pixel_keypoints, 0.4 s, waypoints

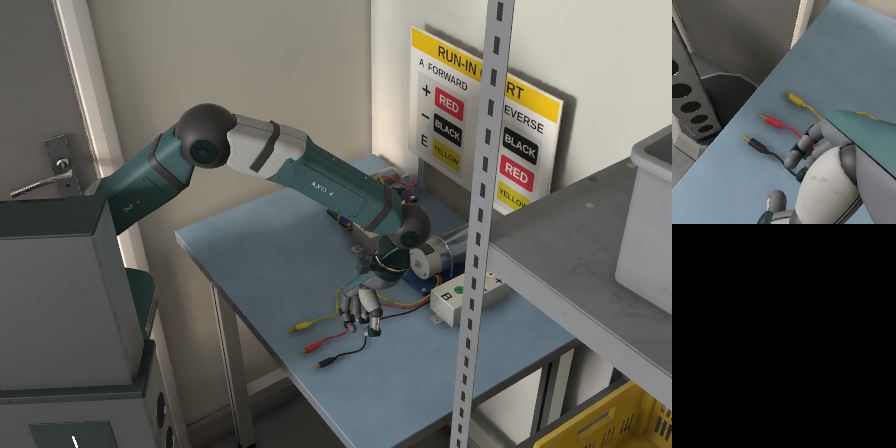R 43 201 1392, -2 100 8, -53 -8 85, 16, tips 17 25 106, 17 68 108, 7 44 74. Base. Camera 1074, -3 -80 -60

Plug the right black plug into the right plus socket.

R529581497529684497516675499t500500500i500501500m500500500
